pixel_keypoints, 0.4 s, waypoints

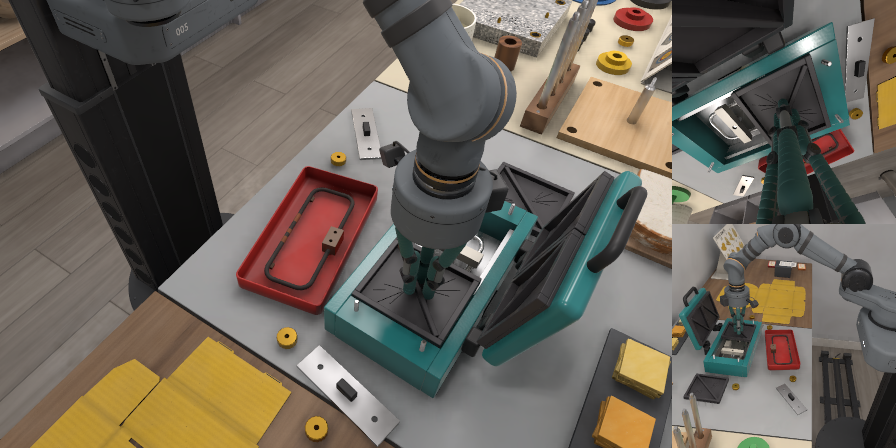R 111 78 683, 0 64 77, -30 73 -61, 13. Base. Camera 647, 1 -64 -77

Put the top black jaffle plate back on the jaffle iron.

R595505510584579505580603510 B500500500
